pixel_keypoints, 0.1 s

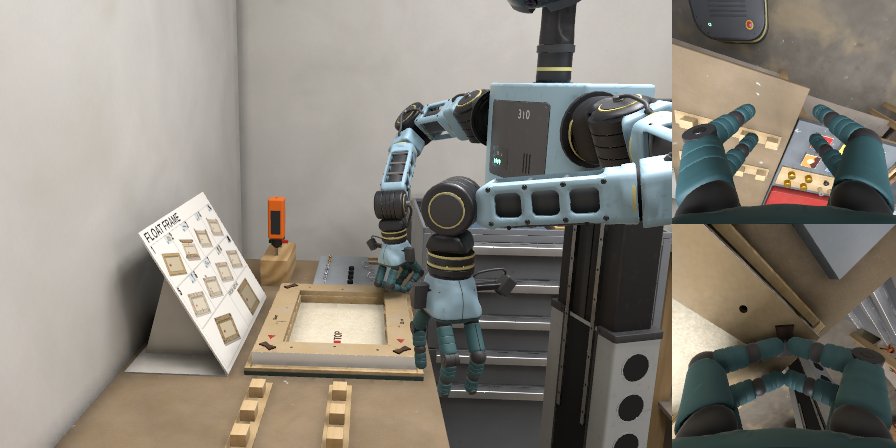R 153 166 1480, 13 95 27, 74 -27 61, 1, tips 19 -8 109, 19 10 110, -19 7 108, -19 -7 108. L 143 192 816, -1 97 22, 24 22 -95, 59, tips 18 38 131, 19 -38 131, -19 -38 131, -19 38 131. Base. Camera 503, 1 -98 -22

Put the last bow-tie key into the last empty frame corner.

R558531501559606499567599502t500496500i500504500m500504500r500496500 L612587500621739497595697503i500499500m500500500r500500500 B500500500
